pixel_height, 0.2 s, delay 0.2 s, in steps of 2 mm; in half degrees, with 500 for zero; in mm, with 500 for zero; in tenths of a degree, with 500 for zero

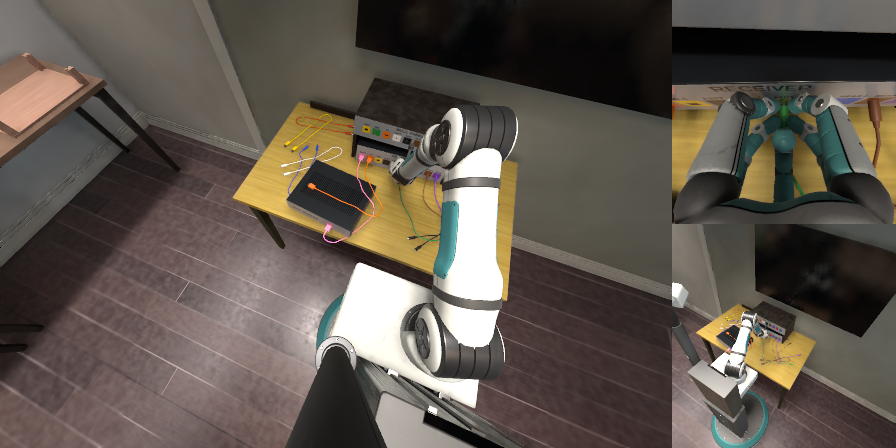R 300 823 651, 24 74 64, 35 55 -76, 20, tips 0 -22 147, 21 -7 147, 7 8 144, 12 -17 93, -11 -4 145. Base. Camera 1637, 0 91 42, 100 0 0

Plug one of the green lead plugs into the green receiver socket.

R401168407500500500484t500499499i501500501m490490491r500500501l515506490 B500500500
